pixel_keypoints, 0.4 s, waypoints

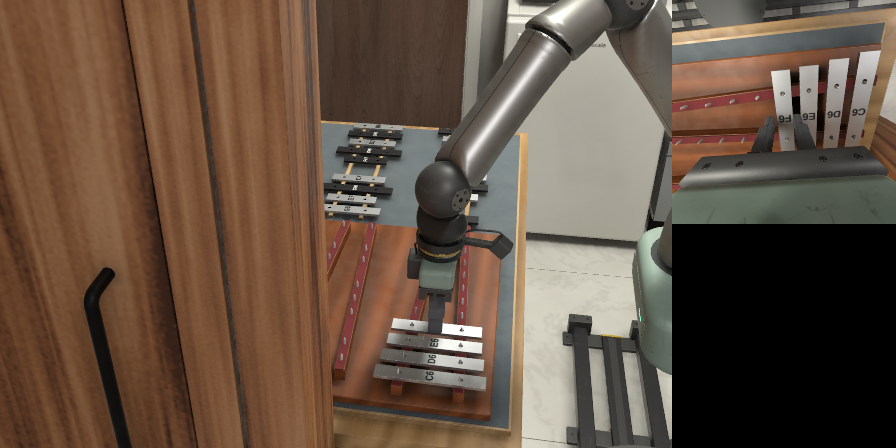R 152 141 1238, 3 85 53, -20 53 -82, 27. Base. Camera 1714, -3 -85 -53

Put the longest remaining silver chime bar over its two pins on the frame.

R585478529584563529580591527
